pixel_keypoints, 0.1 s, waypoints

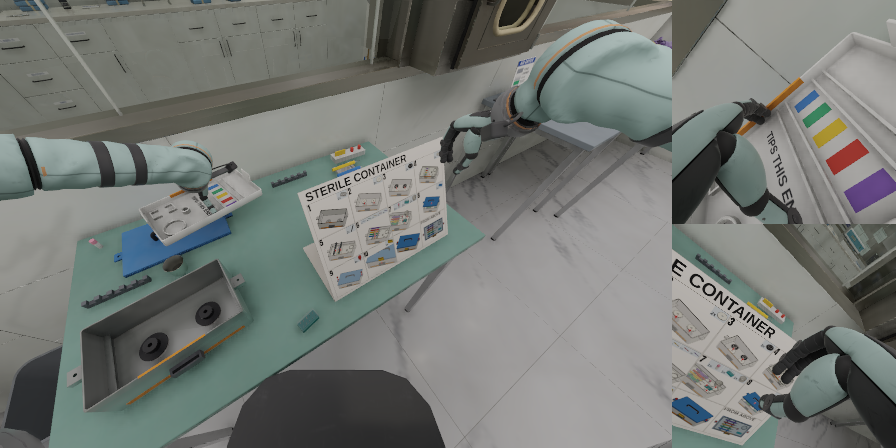R 222 -117 428, 0 62 78, -26 -76 60, 23, tips 13 21 105, 18 57 106, 4 57 106. L -361 -62 627, 0 62 78, 80 47 -38, 81, tips 0 22 94, 17 -109 90, 4 -110 91. Base. Head 0 44. Camera 582, 1 -62 -78

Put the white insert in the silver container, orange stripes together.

R651310512624417514612400505t500500500i500499500 L353411500385476500364452499t512528468i502484484m500478481 B492510522 E502499
